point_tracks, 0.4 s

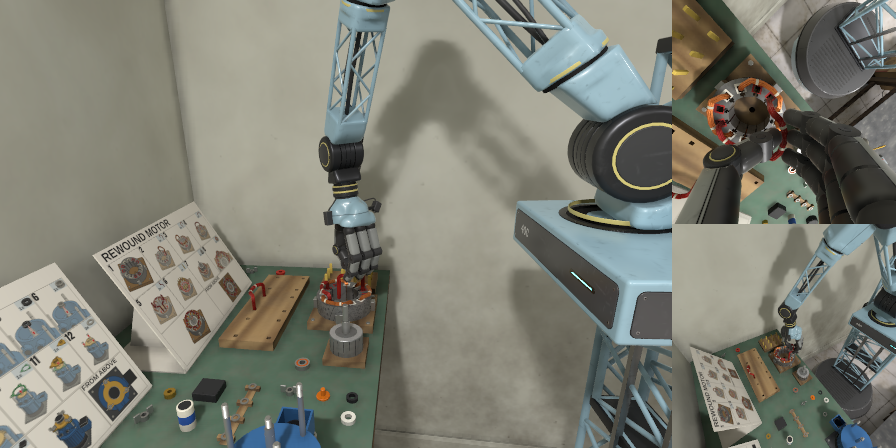R 46 109 942, 12 98 16, 57 6 -82, 4, tips 0 -14 175, 30 7 177, 0 13 179, -30 8 177. Base. Camera 1292, -4 -95 -30
0: (348.1, 219.3, 0.922)
1: (351.1, 267.7, 0.952)
2: (357.2, 269.3, 0.932)
3: (0.000, -0.014, 0.175)
4: (0.030, 0.007, 0.177)
5: (0.000, 0.013, 0.179)
6: (-0.030, 0.008, 0.177)
base: (0.000, 0.000, 0.000)

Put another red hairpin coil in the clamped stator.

0: (348.0, 222.0, 0.927)
1: (352.6, 270.6, 0.952)
2: (357.6, 271.7, 0.936)
3: (0.000, -0.005, 0.171)
4: (0.030, 0.004, 0.175)
5: (0.000, 0.003, 0.175)
6: (-0.030, 0.005, 0.176)
